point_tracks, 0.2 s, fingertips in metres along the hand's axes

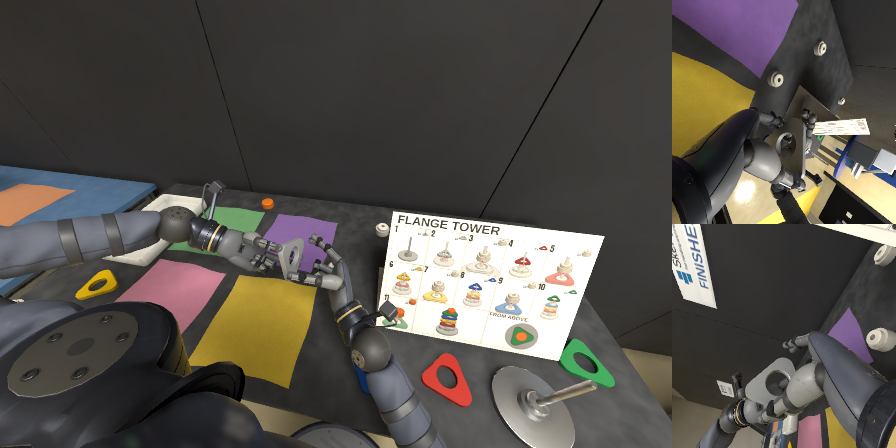R -68 70 487, -87 -49 -2, 29 -55 78, 96, tips 15 -12 123, 24 105 124, 6 106 125, -10 40 66, -21 39 60. L -106 65 482, 93 20 -31, -22 -37 -90, 88, tips 15 5 125, 23 -98 126, 6 -98 126, -10 -43 56, -22 -42 51. Base. Head 30 42. Camera 587, 0 -74 -67
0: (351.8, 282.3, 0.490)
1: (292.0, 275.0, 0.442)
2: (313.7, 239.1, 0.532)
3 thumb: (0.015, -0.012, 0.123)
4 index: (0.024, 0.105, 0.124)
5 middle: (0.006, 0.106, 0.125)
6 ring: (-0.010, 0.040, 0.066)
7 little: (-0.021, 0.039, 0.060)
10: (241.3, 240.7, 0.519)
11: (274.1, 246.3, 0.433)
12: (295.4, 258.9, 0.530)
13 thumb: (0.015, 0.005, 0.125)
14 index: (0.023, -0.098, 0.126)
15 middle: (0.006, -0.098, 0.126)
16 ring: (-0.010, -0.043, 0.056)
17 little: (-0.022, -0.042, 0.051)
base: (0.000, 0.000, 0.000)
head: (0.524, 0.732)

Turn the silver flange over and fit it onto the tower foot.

0: (348.0, 281.5, 0.491)
1: (288.1, 274.1, 0.443)
2: (310.4, 238.5, 0.534)
4 index: (0.024, 0.106, 0.124)
10: (241.4, 240.5, 0.519)
11: (275.9, 247.1, 0.439)
12: (294.4, 258.0, 0.523)
13 thumb: (0.016, -0.023, 0.127)
14 index: (0.022, -0.081, 0.128)
15 middle: (0.005, -0.082, 0.126)
